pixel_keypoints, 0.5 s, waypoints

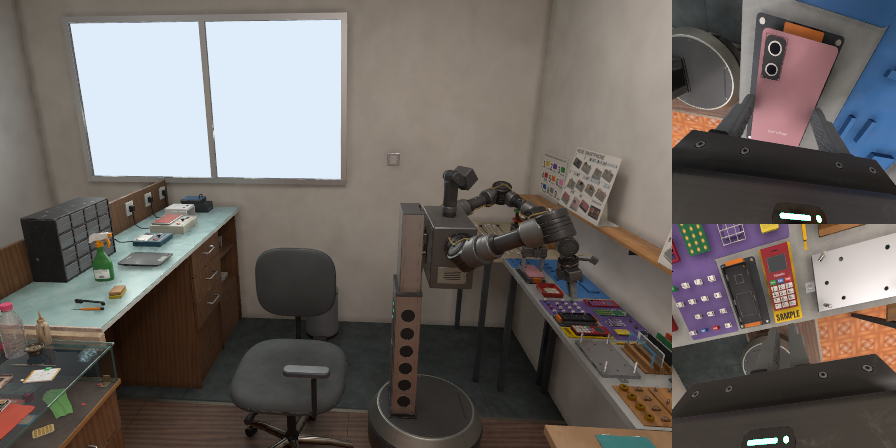R 899 268 1669, 26 93 27, -7 29 -95, 13. L 993 228 2226, 0 96 29, 100 2 -8, 75. Base. Camera 1754, 0 -96 -29

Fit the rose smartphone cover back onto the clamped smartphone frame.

R730561500732601500736606500 L696535502701569502685568501 B500500500
